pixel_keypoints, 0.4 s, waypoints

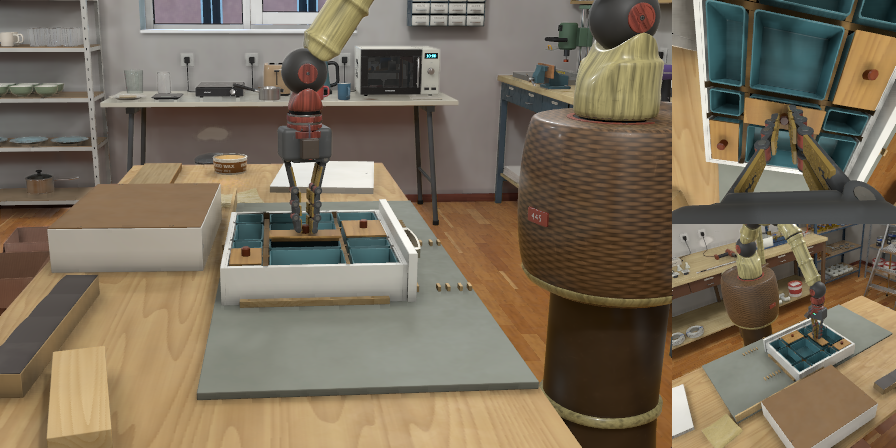R -59 -5 1470, -1 96 27, 96 -7 28, 13. Base. Camera 509, 0 -96 -27

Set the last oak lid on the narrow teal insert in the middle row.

R468413503463507504473506501 B500500500
